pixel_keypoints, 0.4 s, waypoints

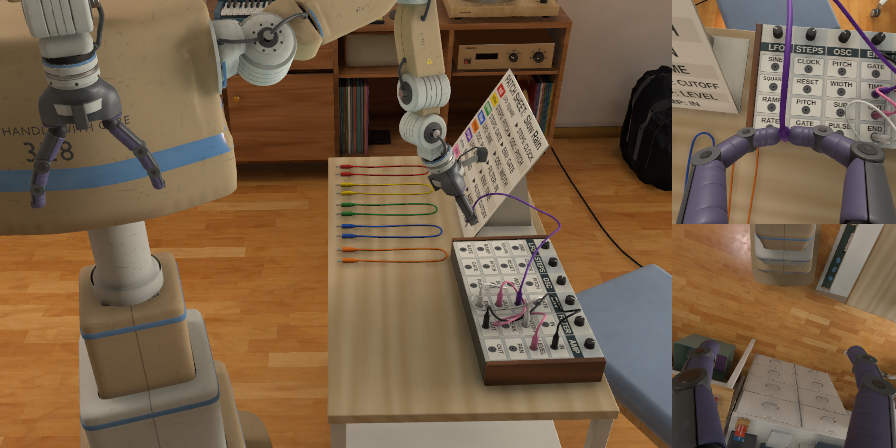R -301 -45 947, 1 82 57, 96 -17 23, 126, tips 0 -74 146, 0 74 147. L 273 -13 1503, 48 69 54, 15 55 -82, 5, tips 0 12 129, 0 -10 130. Base. Camera 1732, -2 -82 -57

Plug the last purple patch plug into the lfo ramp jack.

R244316500 L614440528652493522649485519t500482487i500527479 B500500500
